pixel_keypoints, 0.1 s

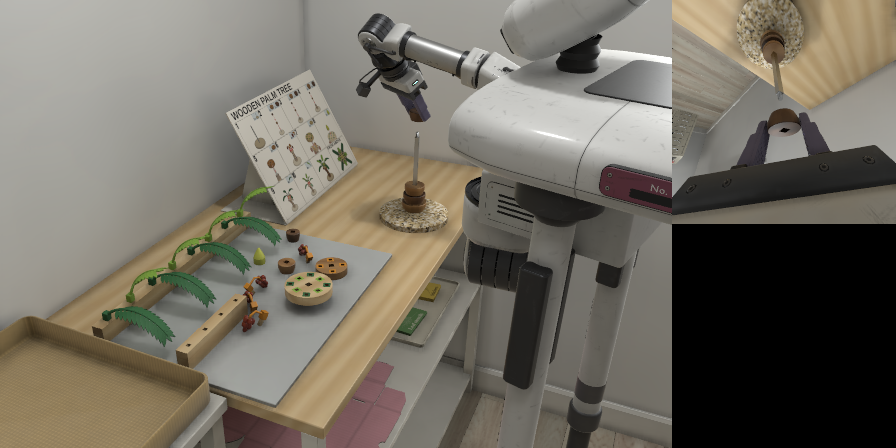R 187 -257 1576, 45 62 64, -52 -40 75, 42. Base. Camera 774, -1 -89 -46

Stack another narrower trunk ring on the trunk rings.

R560274501587338503573329499
